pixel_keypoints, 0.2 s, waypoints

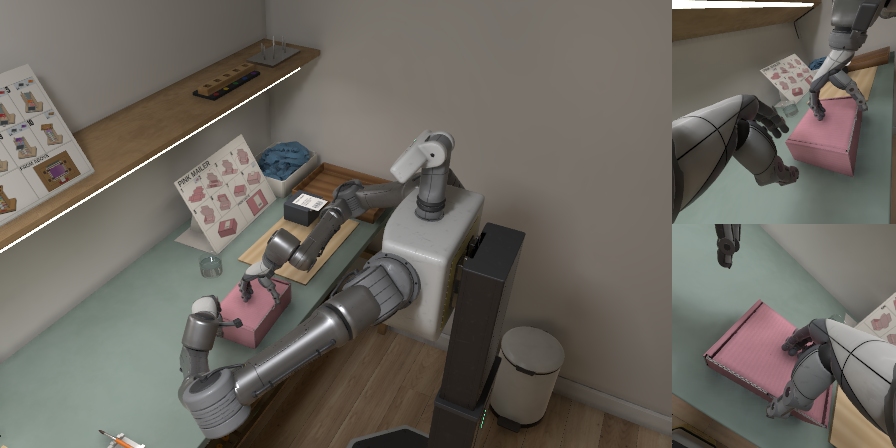R -228 230 1838, 14 85 51, -91 -10 40, 88, tips 10 -1 134, 25 103 135, 7 102 135, -11 104 131. L -328 271 1681, 9 51 85, 34 79 -51, 56, tips 13 -14 134, 25 -87 135, 7 -87 135, -12 -88 131. Base. Camera 2171, 2 -82 -58

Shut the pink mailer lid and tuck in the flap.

R417564501439614502412608500t500500500i500500500m499500501r500499500 L371617500386663499379623501t500500500i500500500m500500500r500500500 B500500500
